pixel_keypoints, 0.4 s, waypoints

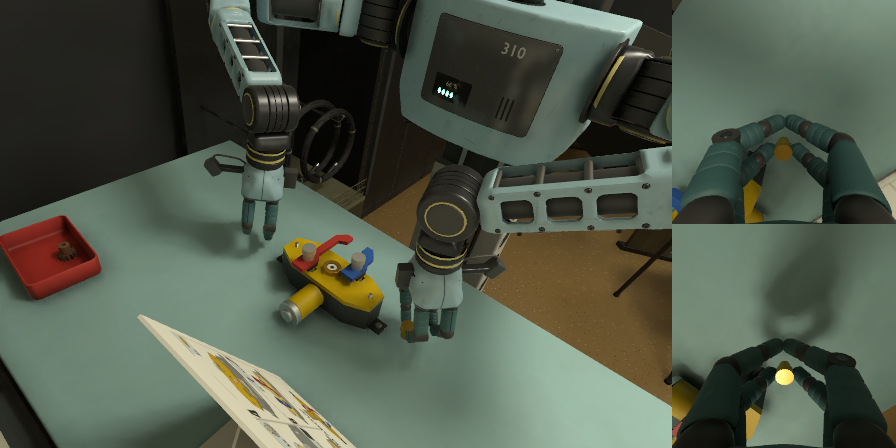R -137 4 737, -19 77 61, -10 -63 77, 0, tips 19 -8 129, 19 6 128, -19 16 131, -19 -15 131. L 124 146 608, -3 77 64, 10 64 -77, 0, tips 19 8 128, 19 -6 128, -19 -17 131, -19 15 131. Base. Camera 524, 12 -78 -62

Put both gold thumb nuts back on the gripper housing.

R440392442432493445433479451t500497501i500503501m500493498r500507498 L589509476577613478573597478t500499499i500502499m500510496r500489495 B500500500
